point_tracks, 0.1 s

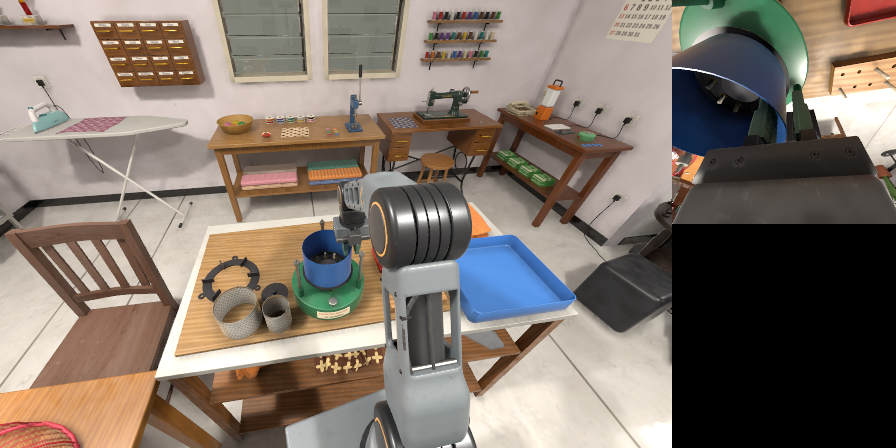R 43 70 760, 0 76 65, 98 -11 13, 22. Base. Camera 744, 0 -76 -64
0: (351.3, 215.0, 0.682)
1: (342.6, 247.8, 0.757)
2: (356.6, 246.0, 0.763)
base: (0.000, 0.000, 0.000)

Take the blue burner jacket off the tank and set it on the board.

0: (351.3, 215.0, 0.682)
1: (346.2, 247.3, 0.758)
2: (352.9, 246.4, 0.761)
